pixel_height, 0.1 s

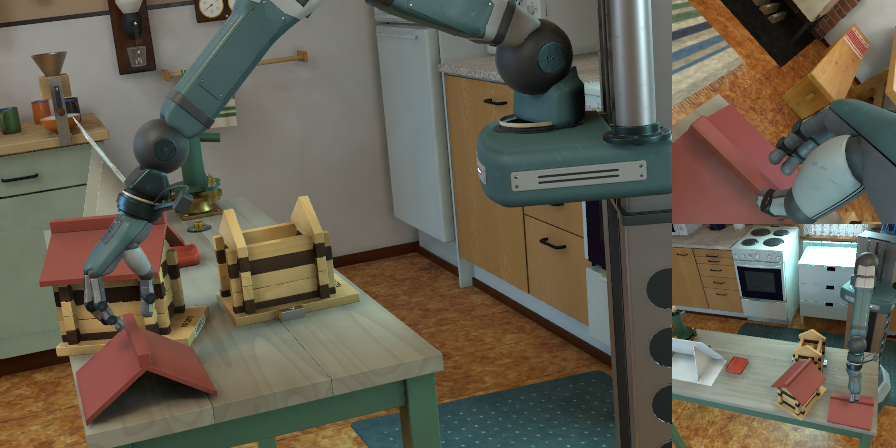R -334 438 1359, 14 99 8, -92 16 -36, 26, tips 15 26 124, 24 67 126, 6 67 126. Base. Camera 550, -3 24 97, 99 11 0

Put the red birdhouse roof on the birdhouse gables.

R133328087500501500489t500505500i500494500m500494500 B500500500
